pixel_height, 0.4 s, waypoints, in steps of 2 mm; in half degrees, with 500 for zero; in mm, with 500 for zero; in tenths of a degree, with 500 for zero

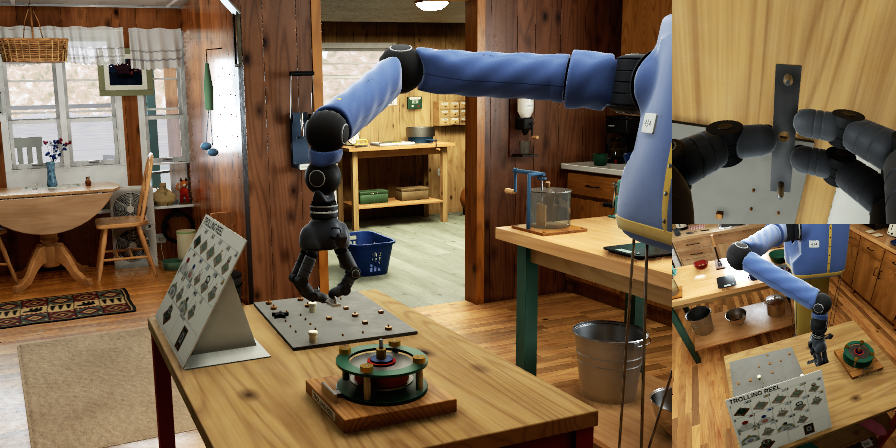R -32 425 1562, 0 100 -1, -91 0 -41, 11, tips 0 -17 159, 15 16 160, -15 16 160. Base. Camera 1396, 0 17 99, 100 3 0

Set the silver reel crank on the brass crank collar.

R356308496500498499489t500508495i500494497m500495497 B500500500
